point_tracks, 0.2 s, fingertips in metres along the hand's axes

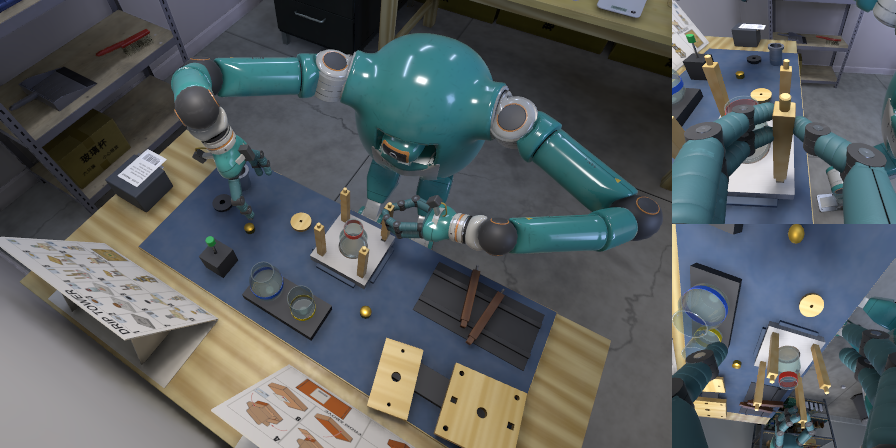R -173 -72 889, 28 54 79, 15 -84 52, 100, tips 0 -59 145, 12 58 147, -12 58 147. L 126 -27 929, -80 -22 56, 52 -73 45, 11, tips 0 14 144, 12 -14 146, -12 -14 146. Base. Camera 943, -3 -53 -85
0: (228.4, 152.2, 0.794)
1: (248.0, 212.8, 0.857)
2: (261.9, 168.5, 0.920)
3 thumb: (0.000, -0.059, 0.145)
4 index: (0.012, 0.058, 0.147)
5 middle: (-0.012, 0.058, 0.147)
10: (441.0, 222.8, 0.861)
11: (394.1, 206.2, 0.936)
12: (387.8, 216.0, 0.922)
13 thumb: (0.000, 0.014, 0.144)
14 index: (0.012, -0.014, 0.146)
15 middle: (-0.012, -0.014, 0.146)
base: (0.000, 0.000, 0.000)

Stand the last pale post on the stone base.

0: (228.5, 152.1, 0.794)
1: (248.0, 212.7, 0.857)
2: (261.9, 168.4, 0.920)
10: (441.2, 222.0, 0.866)
11: (392.6, 208.1, 0.936)
12: (388.8, 214.5, 0.927)
13 thumb: (0.000, -0.013, 0.129)
14 index: (0.012, 0.011, 0.134)
15 middle: (-0.012, 0.011, 0.134)
